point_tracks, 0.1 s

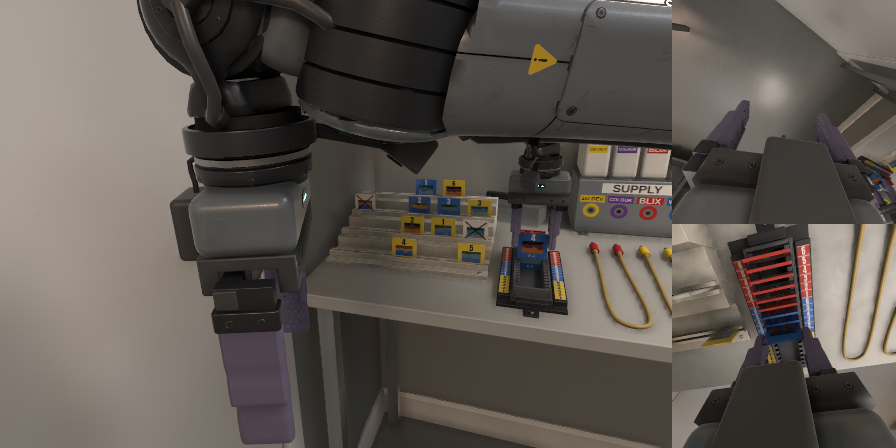R 356 29 797, 6 94 34, 92 7 -38, 50. L -36 87 286, 6 94 34, 2 -34 94, 94. Base. Camera 397, -6 -94 -34
0: (538.4, 174.0, 0.757)
1: (511.7, 237.4, 0.810)
2: (553.8, 240.7, 0.784)
10: (255.9, 177.4, 0.246)
11: (289.2, 311.5, 0.340)
12: (264.0, 425.9, 0.232)
base: (0.000, 0.000, 0.000)

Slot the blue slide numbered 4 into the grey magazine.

0: (538.2, 177.3, 0.760)
1: (512.1, 240.2, 0.813)
2: (552.7, 243.5, 0.787)
10: (255.9, 177.2, 0.246)
11: (289.2, 311.4, 0.340)
12: (263.9, 425.7, 0.232)
